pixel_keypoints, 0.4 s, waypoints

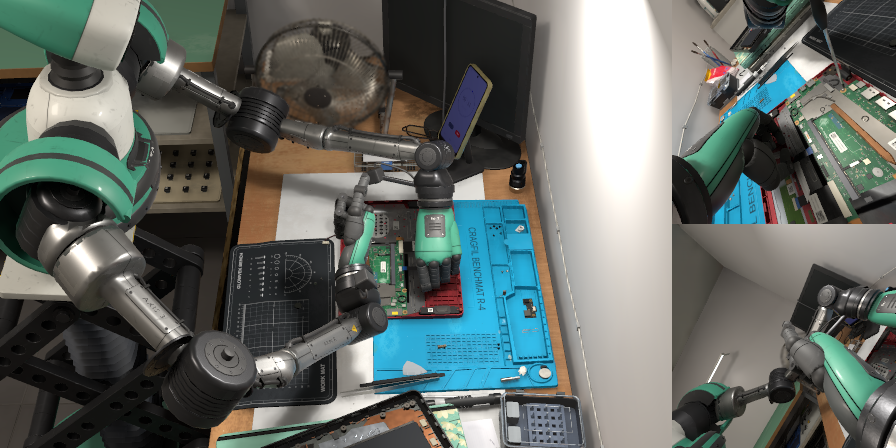R -24 -49 1558, -71 -67 24, 70 -62 34, 0, tips 54 100 77, 23 46 56, 5 45 53, -13 42 46, -29 41 43. L 157 99 1698, 5 72 69, 3 -69 72, 1, tips 18 -35 106, 18 -59 108, 7 -43 74, -10 -40 65, -21 -39 59. Base. Camera 1246, -6 -73 -68

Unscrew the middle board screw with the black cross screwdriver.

R519536495491441510503436506t501500500i500502499m500502499r500502499l500501499 L590514503589579504589595502i498495504m500500501r500500500l501501499 B500500500
